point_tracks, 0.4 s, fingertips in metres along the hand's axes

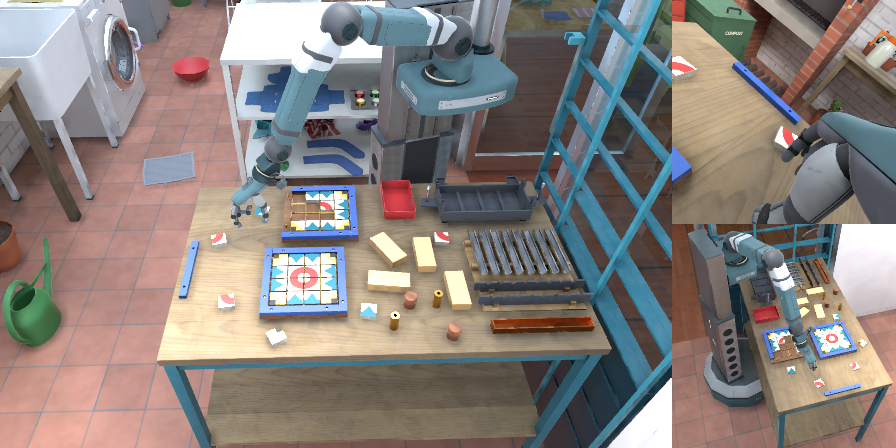R -244 -7 1449, 10 81 59, -98 19 -10, 38, tips 15 10 124, 15 83 125, 6 43 74. Base. Camera 1067, 0 -72 -70
0: (241.9, 185.2, 1.379)
1: (260.4, 218.7, 1.452)
2: (240.4, 222.4, 1.447)
3 thumb: (0.015, 0.010, 0.124)
4 index: (0.015, 0.083, 0.125)
5 middle: (0.006, 0.043, 0.074)
base: (0.000, 0.000, 0.000)

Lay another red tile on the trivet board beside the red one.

0: (210.9, 197.1, 1.372)
1: (228.7, 228.7, 1.453)
2: (208.6, 232.7, 1.442)
4 index: (0.015, 0.084, 0.125)
5 middle: (0.006, 0.044, 0.073)
